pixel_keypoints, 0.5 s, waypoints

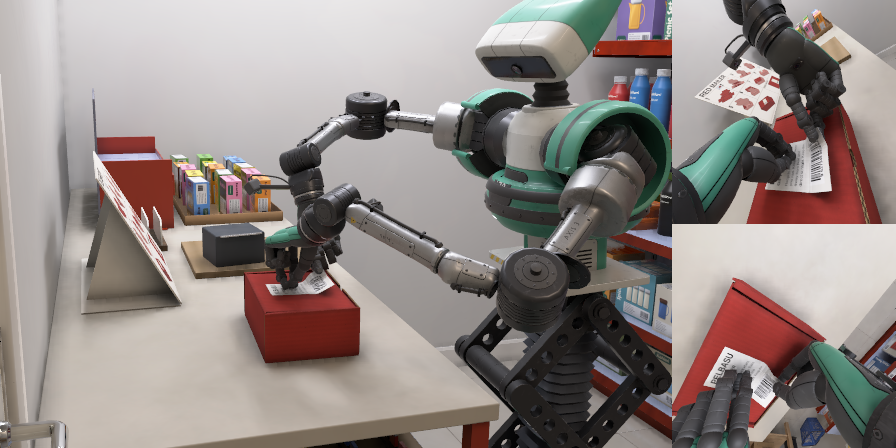R -29 85 1419, 23 68 -70, 8 70 71, 0, tips 18 41 124, 16 53 126, 6 45 63, -10 43 56, -22 42 51. L -80 105 1380, -15 91 38, 61 39 -69, 0, tips 15 -48 122, 25 -50 125, 5 -50 124, -10 -43 56, -22 -42 51. Base. Camera 1379, 1 -98 -22

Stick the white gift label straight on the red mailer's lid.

R470500501482559498484574503t498489500i499513499m500500504r500498504l500499503 L463503502458599501452592501t502485493i497510496m500509496r499500501l500501500 B500500500
